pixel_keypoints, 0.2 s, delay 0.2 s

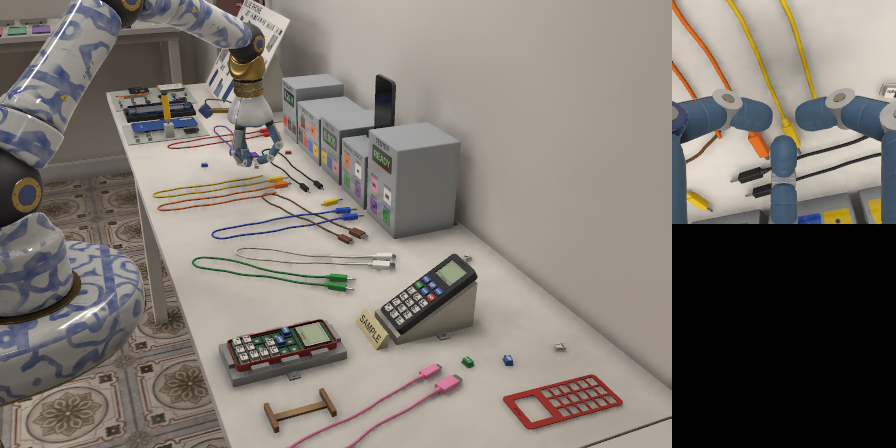R -175 -127 1417, 0 90 44, 48 -38 79, 18, tips 0 -17 133, 15 8 133, -15 8 133. Base. Camera 567, 0 -89 -45

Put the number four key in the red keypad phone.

R415316552412400550425390552t500500500i500500500m500500500
